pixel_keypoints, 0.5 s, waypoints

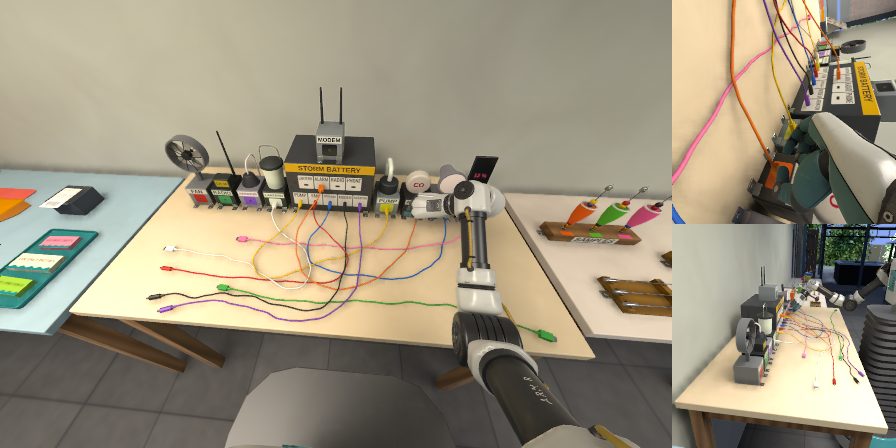R 268 -31 747, 6 7 100, -100 -4 6, 7, tips 15 31 108, 18 61 108, 6 43 74, -10 40 66, -21 39 59. Base. Camera 582, -1 -68 -74

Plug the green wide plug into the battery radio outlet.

R593478469583485475578485474t502502499i500500500m500500500r500500501l500500500 B500500500
